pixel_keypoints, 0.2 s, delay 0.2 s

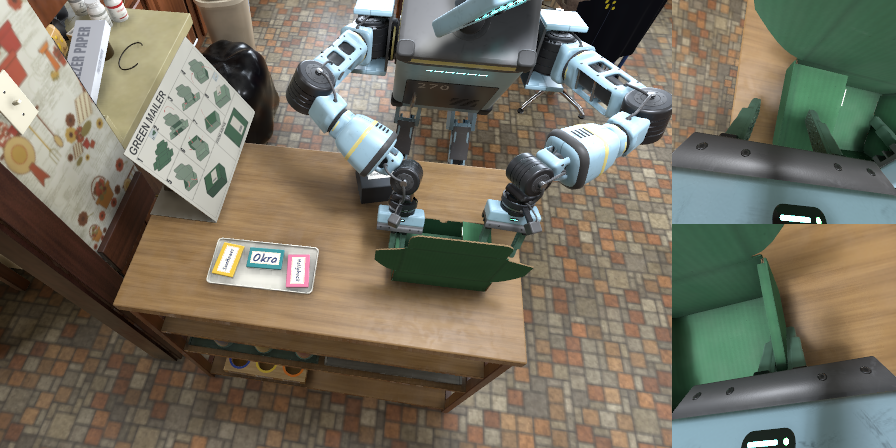R 151 74 1117, -7 88 47, -99 -12 8, 9. L 381 59 1037, -10 78 62, -99 -16 4, 63. Base. Camera 1879, -2 -52 -86

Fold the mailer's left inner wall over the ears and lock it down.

R564481509561545507554543506 L660486555634548535664554533 B500500500
